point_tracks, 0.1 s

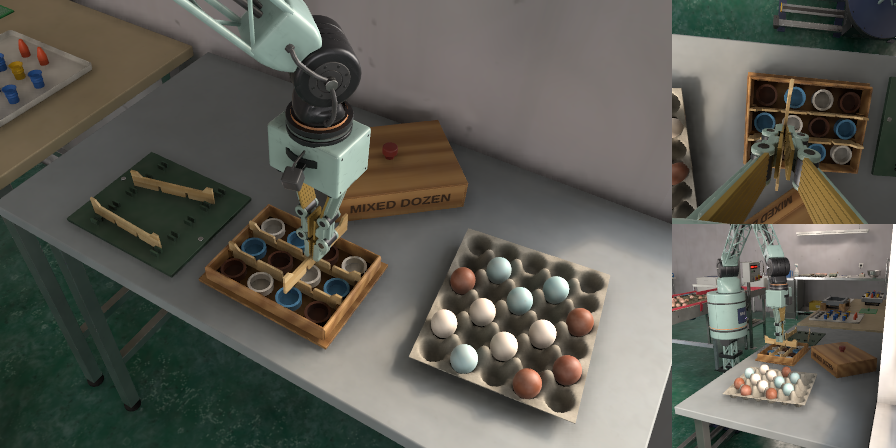R -30 32 1043, -3 69 73, -82 -43 37, 3. Base. Camera 876, 1 -69 -72
0: (317.1, 188.9, 0.955)
1: (321.8, 246.1, 1.039)
2: (310.4, 239.9, 1.047)
base: (0.000, 0.000, 0.000)

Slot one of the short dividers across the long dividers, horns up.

0: (320.3, 198.1, 0.964)
1: (326.1, 253.9, 1.047)
2: (315.8, 248.8, 1.054)
